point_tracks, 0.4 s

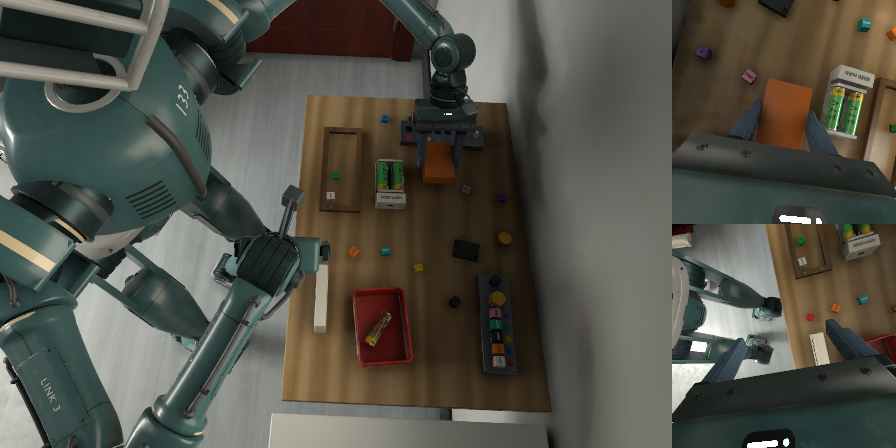R -78 36 781, 1 -7 100, 100 5 -1, 110. L 204 -126 957, -1 84 55, -100 0 -2, 57. Base. Camera 841, 2 -44 -90
0: (277.2, 254.7, 0.662)
1: (247.4, 243.2, 0.782)
2: (326.8, 246.9, 0.781)
10: (445.3, 101.5, 0.892)
11: (417.8, 159.9, 0.957)
12: (456.2, 160.1, 0.958)
base: (0.000, 0.000, 0.000)

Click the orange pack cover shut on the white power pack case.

0: (277.1, 254.7, 0.661)
1: (247.3, 243.2, 0.782)
2: (326.7, 246.9, 0.780)
10: (422.9, 93.4, 0.850)
11: (397.3, 154.3, 0.917)
12: (432.4, 155.3, 0.917)
